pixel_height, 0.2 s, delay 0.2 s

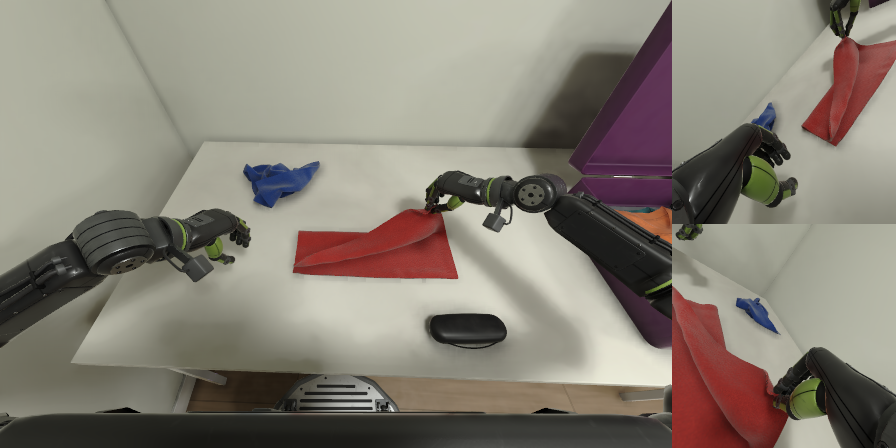R 240 474 426, -21 95 23, -67 -31 67, 0, tips 14 35 126, 21 50 125, 4 50 126, -13 47 122, -28 49 109. L -207 447 280, 5 100 8, -42 10 -90, 26, tips 15 -26 124, 21 -67 125, 4 -67 125, -12 -68 122, -27 -70 109. Base. Head 0 52. Camera 586, 0 79 62, 100 0 0

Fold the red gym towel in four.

R441215113502500502501t507545476i497476488m501487492r500500500l500501500 L235249139t500500500i500500500m500500500l500500500 B500500500 E499500
